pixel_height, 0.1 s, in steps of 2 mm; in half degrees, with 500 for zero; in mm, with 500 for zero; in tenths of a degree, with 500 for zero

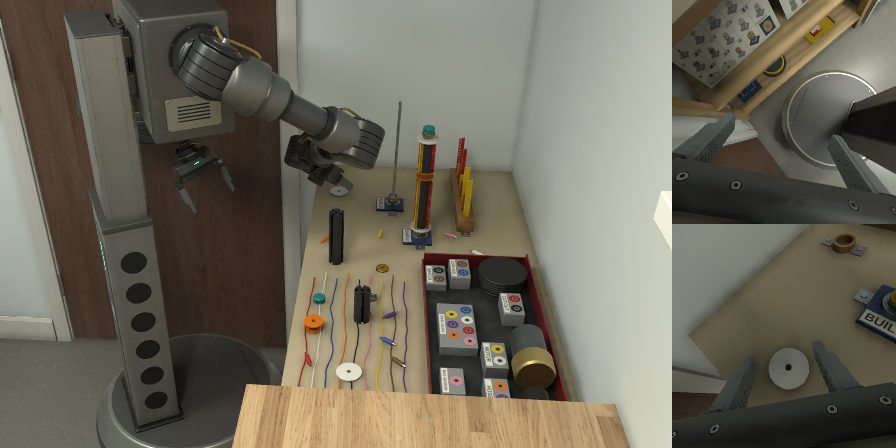R 20 1007 1835, 50 69 52, 72 0 -69, 66. L -325 1007 1735, 42 89 -19, -80 25 -55, 110. Base. Camera 1814, 1 53 85, 100 -1 0

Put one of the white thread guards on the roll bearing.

R338183399 L211197404 B500500500
